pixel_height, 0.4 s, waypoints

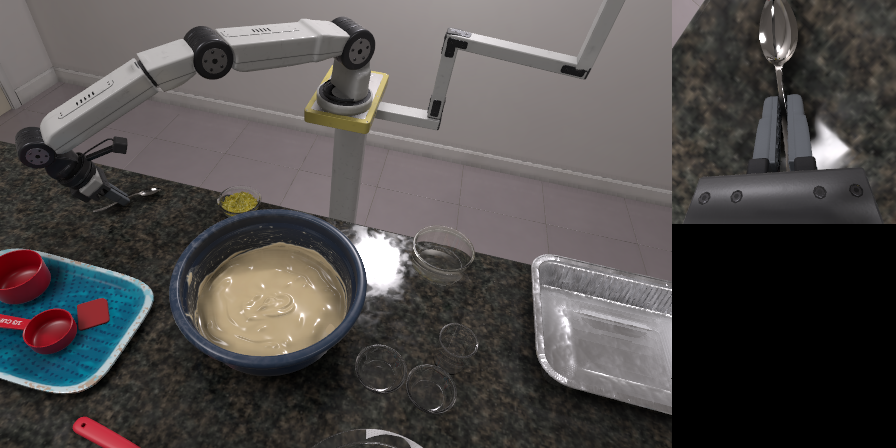R -413 643 688, 44 85 28, 54 0 -84, 5. Camera 658, 4 71 70, 100 -6 0

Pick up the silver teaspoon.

R117186047500496500495
